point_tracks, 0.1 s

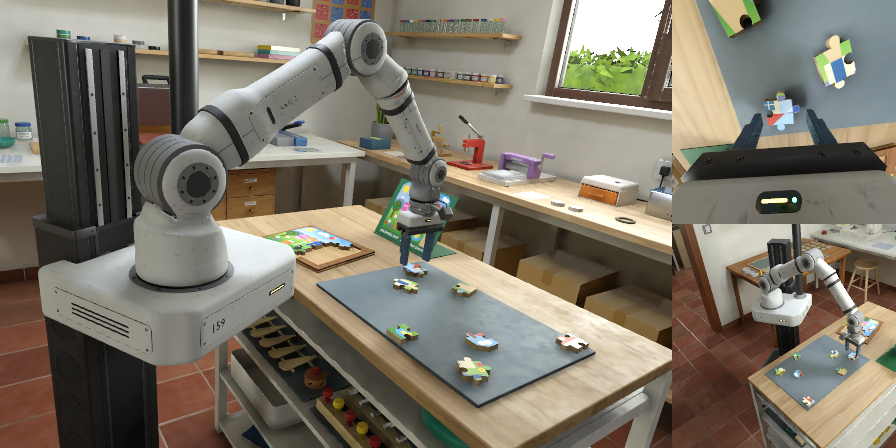R 198 85 1256, -9 94 32, -85 9 -52, 63. Base. Camera 507, 8 -95 -31
0: (421.2, 211.3, 1.218)
1: (426.9, 254.9, 1.278)
2: (401.5, 259.2, 1.235)
base: (0.000, 0.000, 0.000)

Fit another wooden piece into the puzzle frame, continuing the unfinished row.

0: (421.2, 214.3, 1.221)
1: (426.8, 257.7, 1.281)
2: (401.4, 262.0, 1.238)
